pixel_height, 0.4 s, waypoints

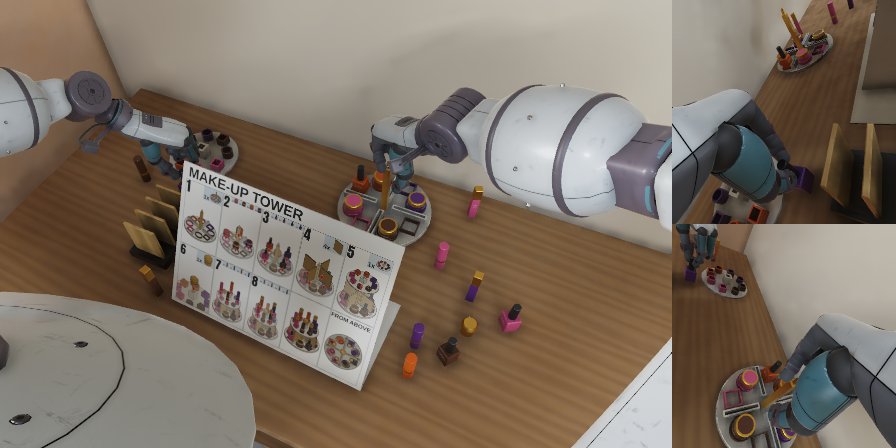R 91 723 651, -2 100 4, -45 -5 89, 18, tips 21 31 153, 23 85 154, 8 54 93. L -353 835 768, 6 100 0, -97 5 -24, 1, tips 22 -43 153, 24 -75 155, 9 -55 91. Base. Camera 923, -1 80 60, 100 1 0

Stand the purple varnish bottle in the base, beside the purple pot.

R411220183499505500499t500500500i500500500m500500500 L220154117500468502499t501483495i503517495m500500494 B500500499
